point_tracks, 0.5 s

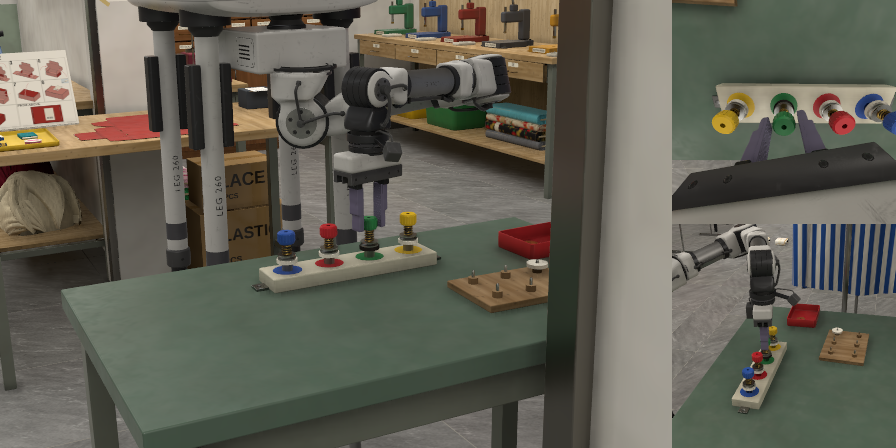R 55 -4 1560, 2 96 26, -78 18 -60, 37. Base. Camera 500, -3 -96 -27
0: (366.9, 150.0, 1.528)
1: (380.5, 217.5, 1.577)
2: (355.0, 223.6, 1.543)
base: (0.000, 0.000, 0.000)

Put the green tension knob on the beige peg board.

0: (366.7, 150.0, 1.528)
1: (383.5, 222.1, 1.548)
2: (352.6, 219.0, 1.572)
